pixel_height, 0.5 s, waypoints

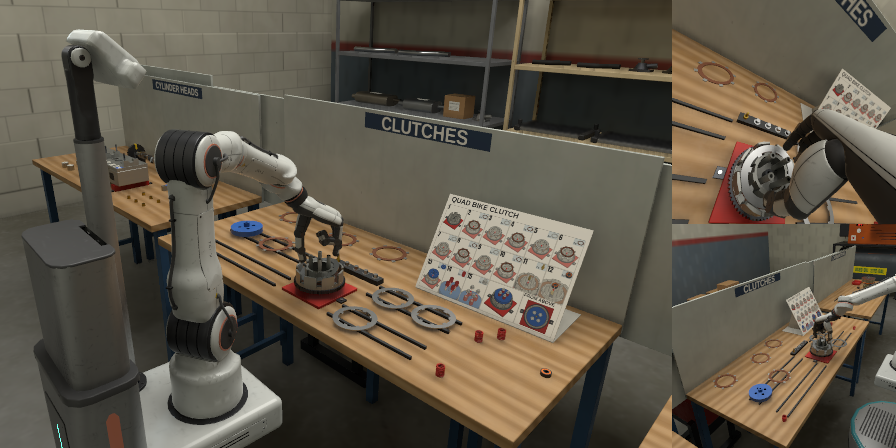R -36 633 1403, 0 100 -1, 89 0 45, 55, tips 21 14 177, 22 119 178, 9 62 105, -14 57 94, -30 55 85. Base. Camera 755, 1 36 93, 100 -2 0

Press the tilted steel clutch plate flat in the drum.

R319256110500500498501t500500500i500500500m500500499r500500500l501500500
